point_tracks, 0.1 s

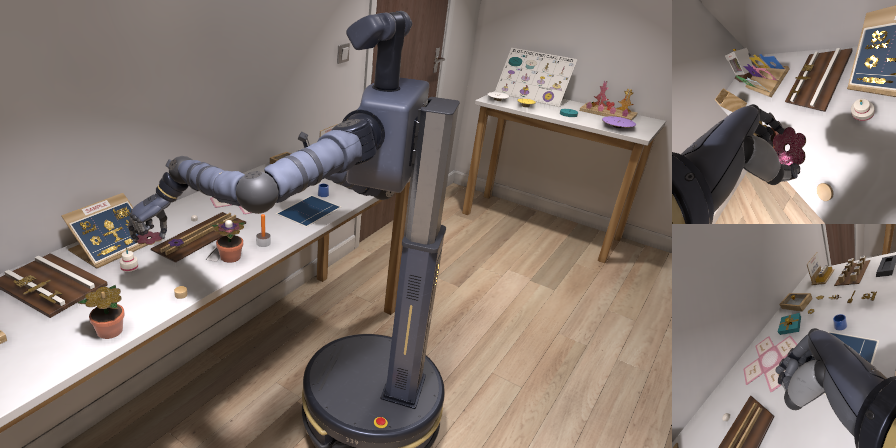R -193 -180 1976, -87 30 39, 29 -34 90, 0, tips 21 44 81, 17 48 125, 7 44 75, -10 40 66, -22 39 59. L -514 35 1558, -6 87 49, 93 -13 35, 34, tips 15 -12 124, 15 -78 125, 6 -45 63, -10 -43 55, -22 -41 51. Base. Camera 1005, 4 -87 -49
0: (308.8, 159.2, 1.929)
1: (278.3, 171.9, 1.967)
2: (280.5, 170.4, 1.985)
3: (0.021, 0.044, 0.081)
4: (0.017, 0.048, 0.125)
5: (0.007, 0.044, 0.075)
6: (-0.010, 0.040, 0.066)
7: (-0.022, 0.039, 0.059)
10: (143.0, 196.5, 1.500)
11: (157.9, 234.2, 1.568)
12: (137.3, 237.0, 1.549)
13: (0.015, -0.012, 0.124)
14: (0.015, -0.078, 0.125)
15: (0.006, -0.045, 0.063)
16: (-0.010, -0.043, 0.055)
17: (-0.022, -0.041, 0.051)
base: (0.000, 0.000, 0.000)

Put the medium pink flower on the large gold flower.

0: (308.8, 159.3, 1.928)
1: (278.3, 172.0, 1.967)
2: (280.5, 170.5, 1.985)
3: (0.022, 0.044, 0.081)
5: (0.006, 0.044, 0.075)
6: (-0.010, 0.040, 0.067)
10: (128.9, 206.7, 1.448)
11: (141.6, 245.3, 1.515)
12: (126.6, 248.6, 1.496)
13: (0.016, -0.035, 0.120)
14: (0.017, -0.056, 0.120)
16: (-0.010, -0.043, 0.056)
